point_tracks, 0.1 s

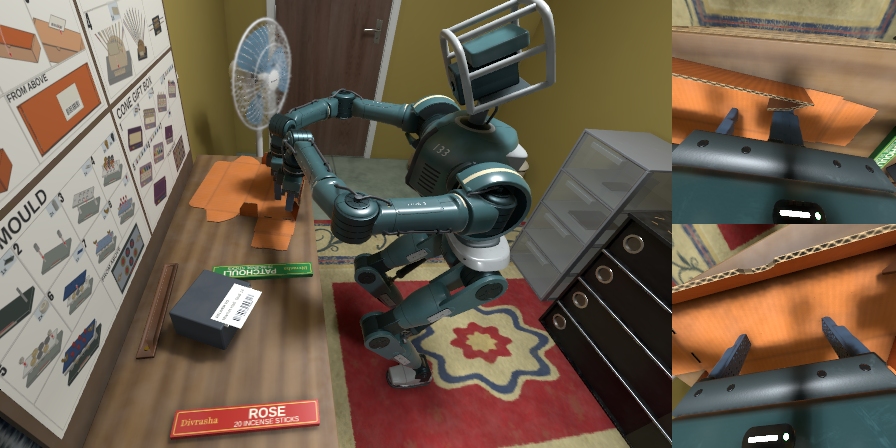R -180 -123 1083, -12 76 64, -4 64 -77, 100. L -138 -52 971, -21 75 63, -4 64 -77, 0. Base. Camera 634, 11 -76 -64
0: (280.8, 152.9, 1.007)
1: (283.0, 176.0, 1.129)
2: (276.8, 196.2, 1.037)
10: (293.7, 170.6, 0.895)
11: (287.7, 207.2, 0.963)
12: (288.7, 203.2, 0.978)
base: (0.000, 0.000, 0.000)

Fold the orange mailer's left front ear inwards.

0: (280.8, 155.3, 1.014)
1: (282.9, 178.6, 1.136)
2: (276.9, 198.4, 1.043)
10: (296.9, 169.7, 0.902)
11: (291.0, 206.1, 0.970)
12: (291.9, 202.1, 0.986)
